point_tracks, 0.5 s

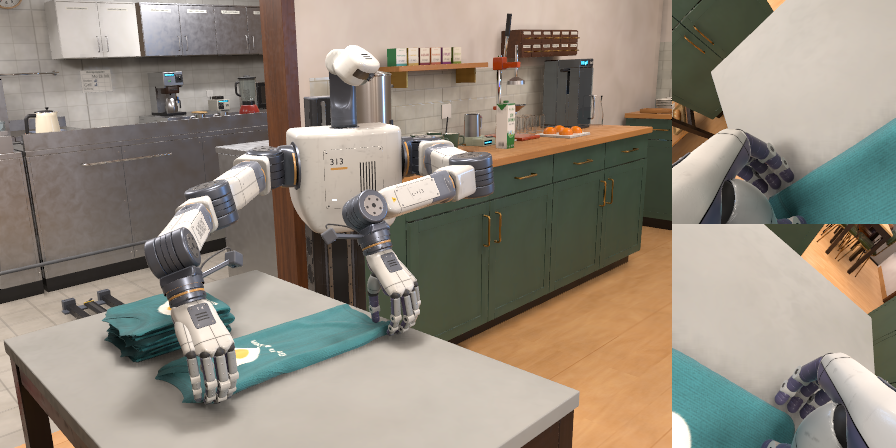R -192 257 1014, -2 95 32, 61 26 -75, 36, tips 15 22 124, 21 72 126, 3 73 126, -13 73 122, -29 74 111. L 95 192 1231, -7 93 37, -61 -33 72, 35, tips 15 -22 125, 21 -71 126, 3 -73 127, -13 -75 123, -29 -74 110. Base. Camera 1313, -4 -97 -24
0: (212.3, 315.9, 0.976)
1: (207.2, 375.5, 1.035)
2: (223.5, 391.3, 0.994)
3: (0.015, 0.022, 0.124)
4: (0.021, 0.072, 0.126)
5: (0.003, 0.073, 0.126)
6: (-0.013, 0.073, 0.122)
7: (-0.029, 0.074, 0.111)
10: (390.1, 265.8, 1.187)
11: (374.5, 315.1, 1.251)
12: (393.5, 327.6, 1.212)
13: (0.015, -0.022, 0.125)
14: (0.021, -0.071, 0.126)
15: (0.003, -0.073, 0.127)
16: (-0.013, -0.075, 0.123)
17: (-0.029, -0.074, 0.110)
base: (0.000, 0.000, 0.000)

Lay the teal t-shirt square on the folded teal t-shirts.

0: (212.6, 311.3, 0.973)
1: (205.3, 369.3, 1.038)
2: (226.2, 389.2, 0.985)
3: (0.015, 0.014, 0.124)
4: (0.021, 0.080, 0.126)
5: (0.004, 0.080, 0.126)
6: (-0.012, 0.080, 0.122)
7: (-0.028, 0.082, 0.110)
10: (390.6, 262.2, 1.184)
11: (372.5, 310.1, 1.254)
12: (396.7, 326.0, 1.204)
13: (0.015, -0.014, 0.125)
14: (0.021, -0.080, 0.125)
15: (0.004, -0.080, 0.125)
16: (-0.012, -0.080, 0.121)
17: (-0.028, -0.082, 0.110)
